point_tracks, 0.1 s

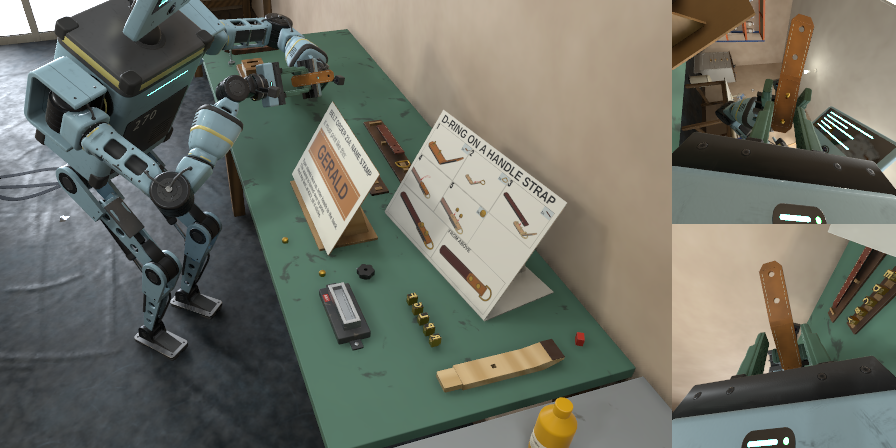R -93 -393 1653, 83 -25 50, 16 96 23, 46. L -100 -401 1692, -22 28 -93, -16 -96 -25, 29. Base. Camera 967, 0 -78 -63
0: (261.9, 85.2, 1.594)
1: (299.0, 66.7, 1.645)
2: (303.1, 91.3, 1.661)
10: (310.5, 77.3, 1.804)
11: (297.7, 70.7, 1.686)
12: (300.8, 88.5, 1.698)
base: (0.000, 0.000, 0.000)

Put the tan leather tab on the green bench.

0: (254.0, 86.7, 1.583)
1: (291.4, 68.1, 1.636)
2: (295.6, 92.8, 1.651)
10: (314.8, 76.1, 1.804)
11: (301.2, 75.9, 1.691)
12: (302.8, 83.1, 1.696)
